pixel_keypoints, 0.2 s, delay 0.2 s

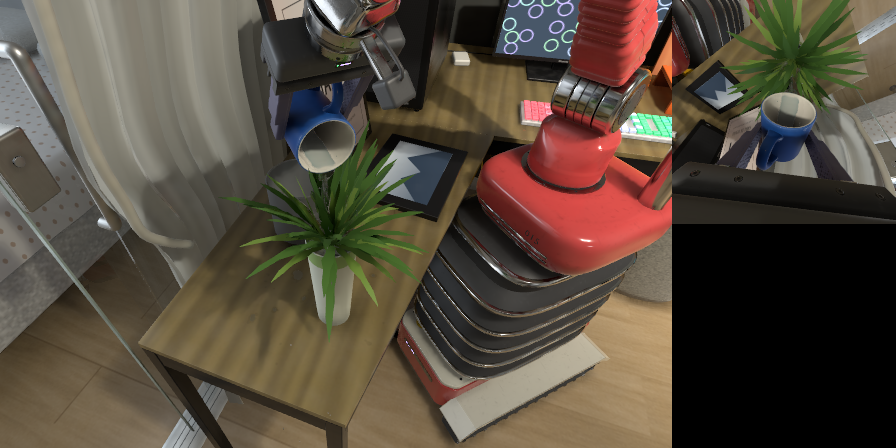R -34 -136 517, -22 24 95, -91 30 -28, 77. Camera 1383, -2 -71 -70

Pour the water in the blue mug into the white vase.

R496267478505328483442351488
